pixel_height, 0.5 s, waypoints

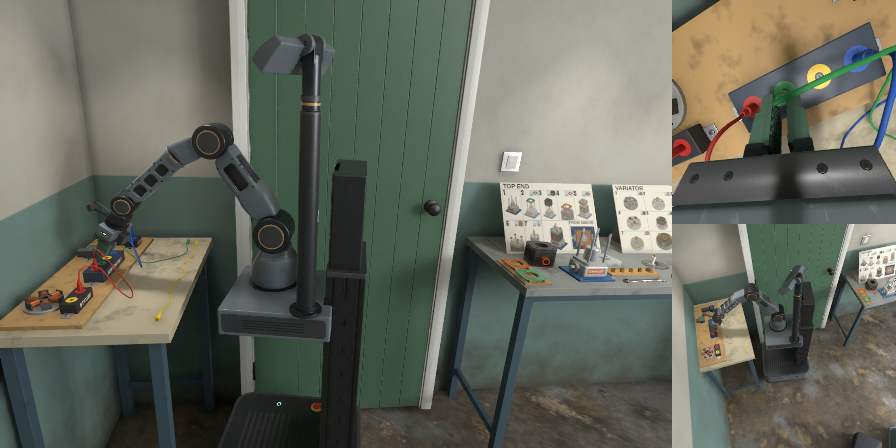R -708 532 1236, -50 86 8, 16 0 99, 10. Base. Camera 631, 1 32 95, 100 -5 0

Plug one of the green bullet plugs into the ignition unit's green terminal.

R104252086500500500490 B500500500
